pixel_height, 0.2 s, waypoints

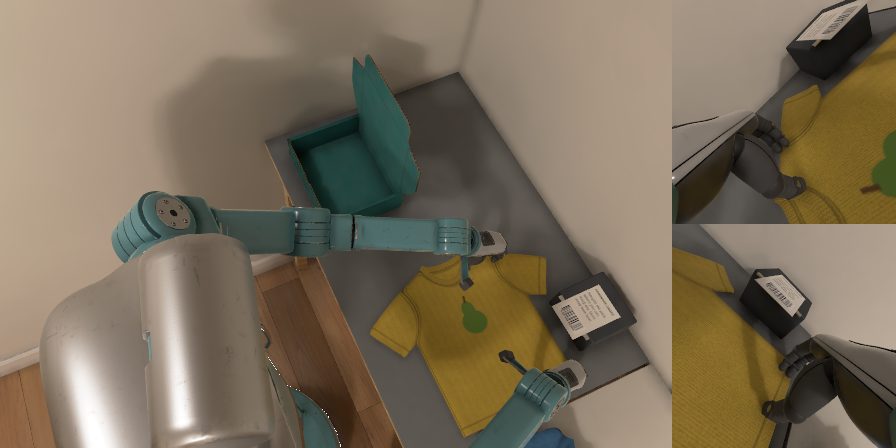R 433 1238 238, 0 100 0, 92 0 40, 50, tips 15 14 124, 21 80 125, 4 79 125. L 318 1239 503, 0 100 0, -91 0 -41, 50, tips 15 -14 124, 21 -80 125, 4 -80 125. Base. Camera 1254, 0 90 43, 100 0 0

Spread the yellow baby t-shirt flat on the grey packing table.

R550383015500500500490t500505500i500495500m500495500 L479261015500500500491t500495500i500505500m500505500 B500500500
